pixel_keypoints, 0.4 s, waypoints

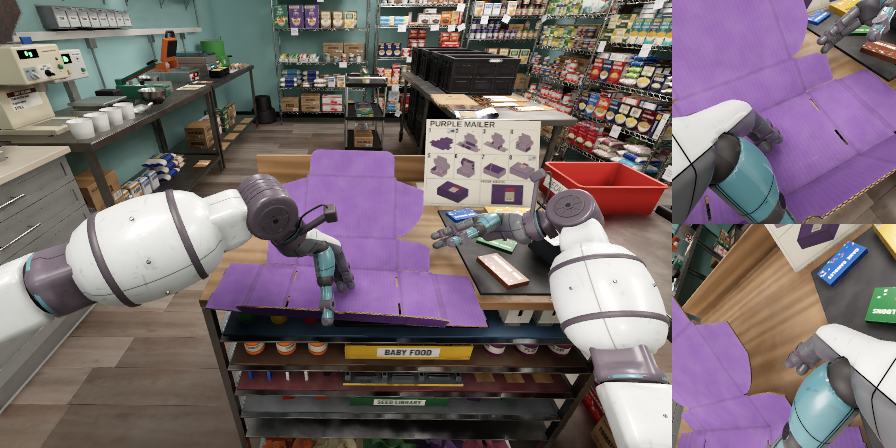R 257 37 773, -94 34 7, 7 -1 100, 119, tips 22 -14 152, 29 130 154, 6 131 154. L 6 146 658, 30 94 17, -25 25 -94, 119, tips 19 20 149, 30 -130 154, 6 -127 155. Base. Head 0 31. Camera 514, 0 -85 -52

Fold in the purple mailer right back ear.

R640502491601533480584526484t500500500m501500499 L484529536493632531509597509t502485505i500503501m499500500 B500500500
